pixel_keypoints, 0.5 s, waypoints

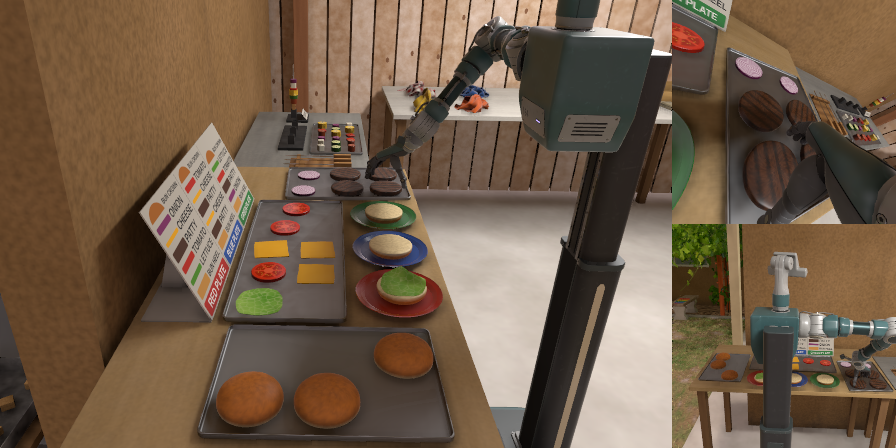R 158 -137 1677, -3 89 45, -81 -29 51, 96, tips 15 -20 119, 21 113 120, 4 114 121, -12 114 117, -28 111 97. Base. Camera 639, 2 -90 -43

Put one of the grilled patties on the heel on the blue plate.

R550393507563452507533439507t501500500m500499500r500500500l501499500 B500500500
